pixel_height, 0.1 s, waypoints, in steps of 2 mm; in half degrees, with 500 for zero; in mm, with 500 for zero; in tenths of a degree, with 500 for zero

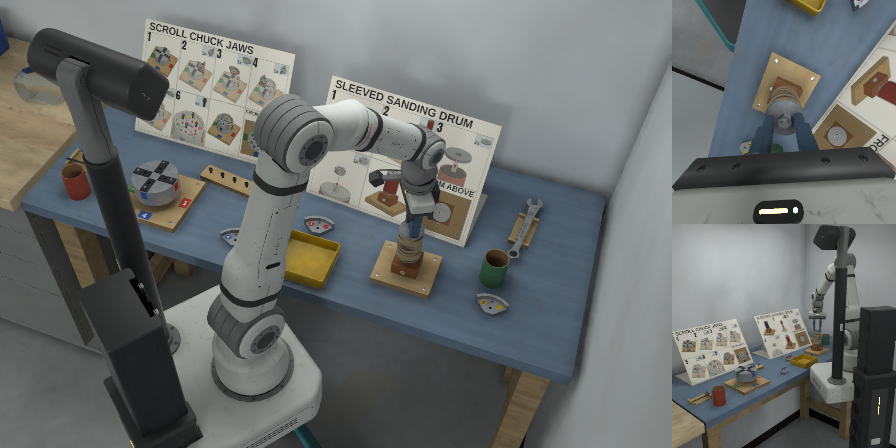R 181 1177 1040, 1 100 0, -15 0 99, 27. Base. Camera 2203, 1 75 66, 100 -1 0

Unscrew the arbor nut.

R412223514500574500500 B500500500
